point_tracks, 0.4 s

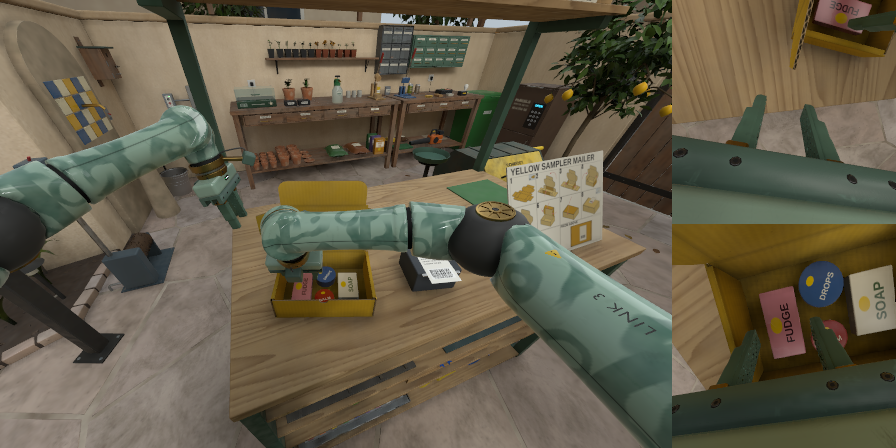R -84 123 550, 0 52 85, 100 0 0, 56. L -242 -15 556, 19 78 60, 1 61 -80, 39. Base. Head 0 37. Camera 514, 0 -80 -60
0: (292.9, 253.1, 0.448)
1: (285.2, 273.2, 0.550)
2: (316.1, 273.1, 0.551)
10: (212.3, 172.9, 0.485)
11: (233.3, 224.2, 0.533)
12: (241.3, 210.3, 0.580)
base: (0.000, 0.000, 0.000)
head: (0.001, 0.648)

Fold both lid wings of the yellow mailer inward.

0: (330.3, 234.7, 0.420)
1: (315.7, 259.5, 0.522)
2: (346.4, 259.3, 0.522)
10: (212.5, 172.9, 0.485)
11: (233.5, 224.1, 0.533)
12: (241.4, 210.3, 0.580)
